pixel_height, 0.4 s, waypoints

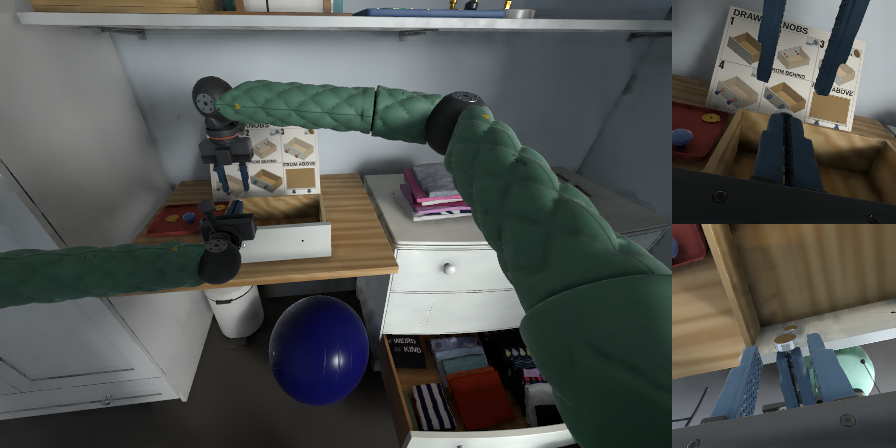R -259 320 616, 0 100 0, 99 0 12, 40. L -256 362 585, -12 0 99, 99 -1 12, 4. Base. Camera 533, 0 58 81, 100 0 0

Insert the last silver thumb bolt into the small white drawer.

R238200171 L236205171500500500496 B500500500
